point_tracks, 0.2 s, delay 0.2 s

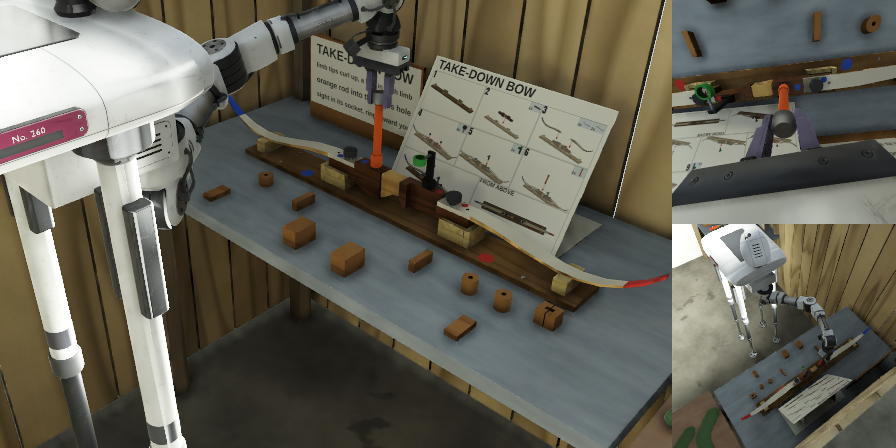R 94 -267 1632, -1 85 53, -80 -33 51, 29. Base. Camera 1682, 1 -85 -53
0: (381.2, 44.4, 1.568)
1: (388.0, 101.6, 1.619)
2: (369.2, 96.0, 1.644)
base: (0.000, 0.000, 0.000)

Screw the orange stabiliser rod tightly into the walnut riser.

0: (380.9, 45.4, 1.569)
1: (381.0, 101.3, 1.625)
2: (375.8, 98.0, 1.640)
